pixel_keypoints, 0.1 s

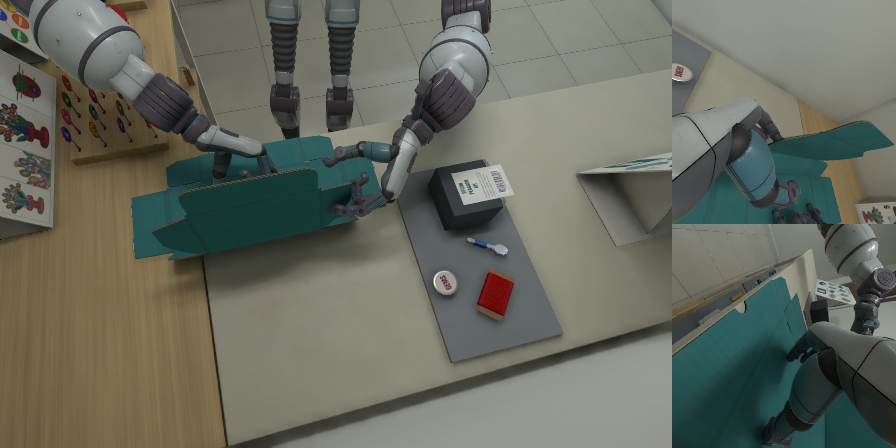R -186 -66 889, 14 88 45, 97 -21 12, 78, tips 21 -10 151, 22 121 155, 9 55 93. L 0 -73 751, -96 17 22, -17 -98 5, 44, tips 22 -14 150, 22 -102 152, 8 -55 92. Base. Camera 1633, 4 -40 -92

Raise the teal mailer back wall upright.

R404381510398463512435451510t506503501i505495501m500500501 L558411505493408507499454504t499501500i501504500m500500500
